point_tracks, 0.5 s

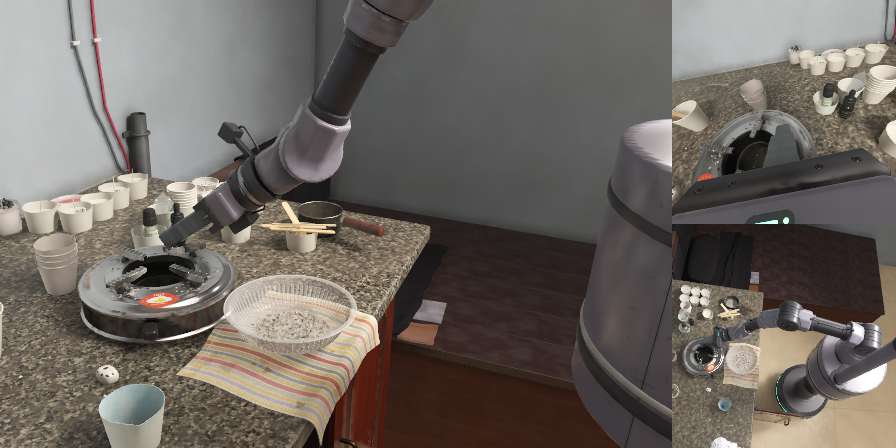R -246 19 938, -80 45 39, 23 -37 90, 0. Camera 470, 4 -92 -39
0: (229.4, 198.5, 0.891)
1: (167.0, 238.4, 0.929)
2: (173.3, 233.2, 0.947)

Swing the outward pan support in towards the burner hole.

0: (229.3, 204.0, 0.872)
1: (165.5, 244.5, 0.909)
2: (172.0, 239.0, 0.928)
